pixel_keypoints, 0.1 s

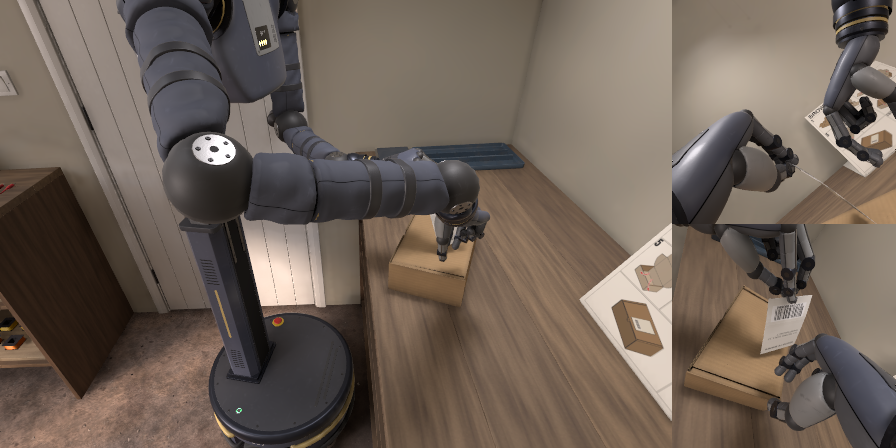R 211 45 697, 4 80 60, 55 -52 65, 28, tips 15 25 124, 24 69 126, 6 68 125, -10 40 66, -21 39 59. L 212 -69 758, 83 54 12, -47 58 66, 0, tips 14 -42 124, 24 -48 125, 6 -50 124, -10 -43 56, -22 -42 51. Base. Camera 1439, -5 -83 -55

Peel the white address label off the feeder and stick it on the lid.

R620454500605544503613525498t500500500i500499500m500500500r500500500l500500500 L554397496t504489496i498503499m500502499r500500500l500500500
